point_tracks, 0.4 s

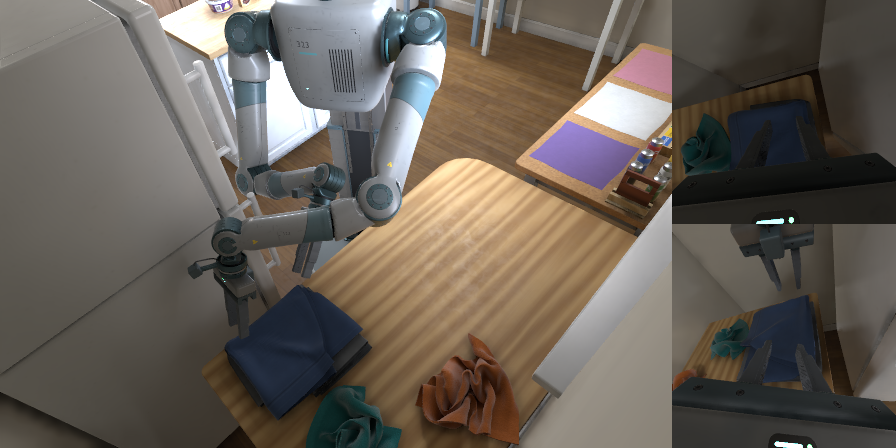R -91 125 1151, -28 96 0, -52 -15 84, 45. L -243 256 1073, -3 88 47, -62 -39 68, 45. Base. Camera 1882, -12 -63 -76
0: (313.5, 226.7, 1.151)
1: (306.5, 272.8, 1.124)
2: (295.6, 266.8, 1.178)
10: (233.6, 286.6, 1.016)
11: (231.7, 318.5, 1.095)
12: (243.8, 332.9, 1.051)
base: (0.000, 0.000, 0.000)

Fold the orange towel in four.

0: (315.0, 226.3, 1.143)
1: (308.0, 272.7, 1.116)
2: (296.9, 266.7, 1.171)
10: (234.6, 286.2, 1.008)
11: (232.7, 318.4, 1.088)
12: (244.9, 332.8, 1.043)
